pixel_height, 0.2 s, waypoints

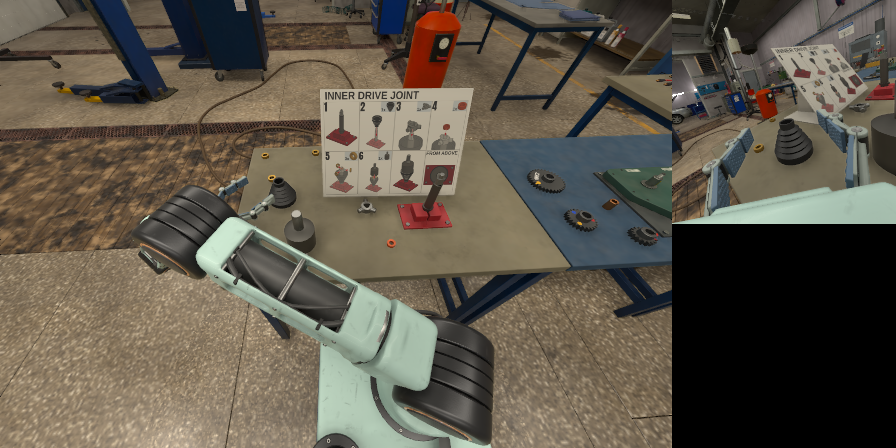R -231 489 501, 63 0 77, 77 0 -63, 108. Base. Head 0 52. Camera 589, 0 79 61, 100 0 0

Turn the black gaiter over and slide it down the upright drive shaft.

R255189100 E500501
